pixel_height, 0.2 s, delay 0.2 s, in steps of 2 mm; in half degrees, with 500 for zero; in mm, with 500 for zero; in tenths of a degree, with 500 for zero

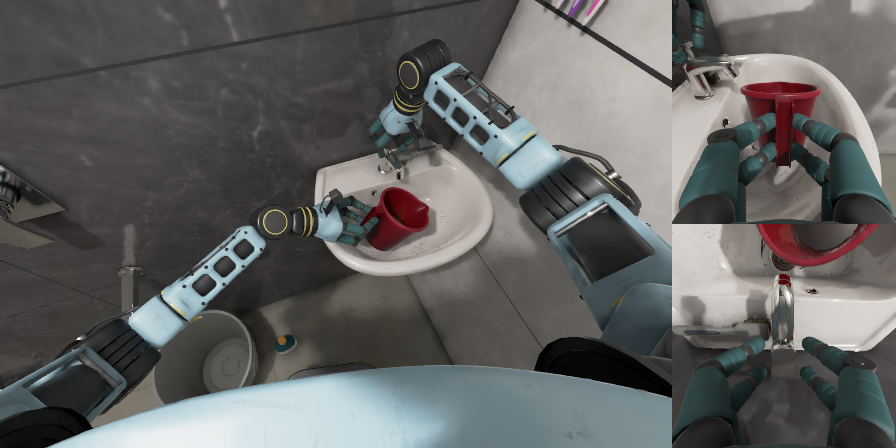R 128 494 516, -9 98 20, -93 0 -38, 37, tips 19 -27 131, 19 27 131, -19 26 131, -19 -28 132. L 68 549 335, 87 41 27, 31 -2 -95, 11, tips 18 14 131, 19 -13 131, -19 -13 131, -19 13 130. Base. Camera 1504, 0 86 51, 100 0 0

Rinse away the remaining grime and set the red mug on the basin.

R389140511500500500499t500501500i500500500m500500500r500501500 L364214499502501494489t500475487i501539472m501541467r501462473 B500500500
